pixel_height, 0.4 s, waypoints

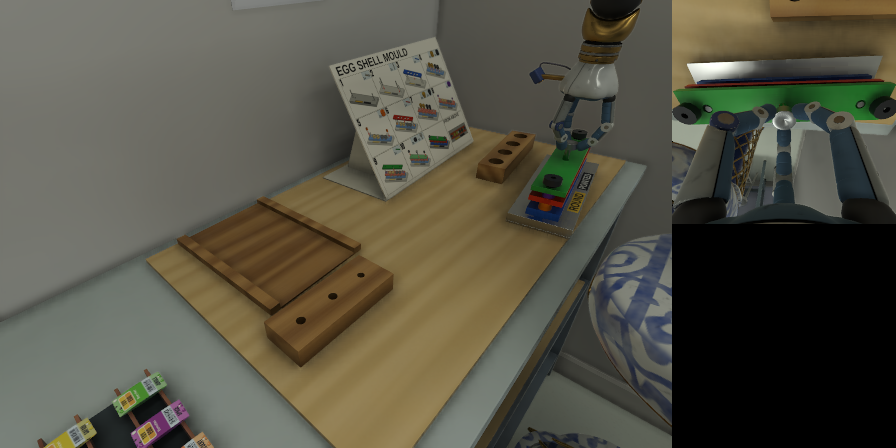R 450 298 712, -1 100 0, 93 1 36, 22, tips 0 -19 146, 16 10 146, -17 10 146. Base. Camera 425, -3 55 83, 100 5 0

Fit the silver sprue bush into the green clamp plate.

R567149108500500500485t499510496i487492493m514493493 B500500500
